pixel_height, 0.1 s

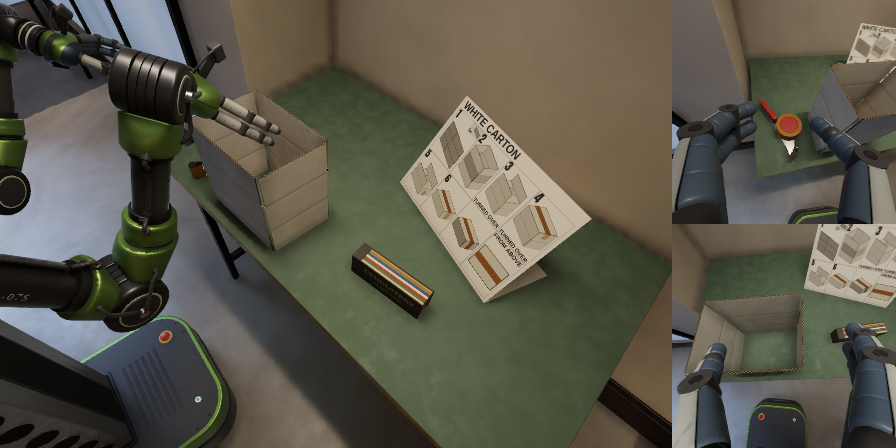R -166 442 559, 47 74 48, 71 0 -70, 126, tips 0 -75 146, 12 74 147, -12 74 147. L -486 492 814, 75 50 43, 50 0 -87, 60, tips 0 39 146, 12 -38 147, -12 -38 147. Base. Camera 855, 0 81 58, 100 0 0

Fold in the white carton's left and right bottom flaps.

R242114413500500500500t500499500i500500500m500499500 L122059364500500500501t500500500i500500500m500500500 B501498492
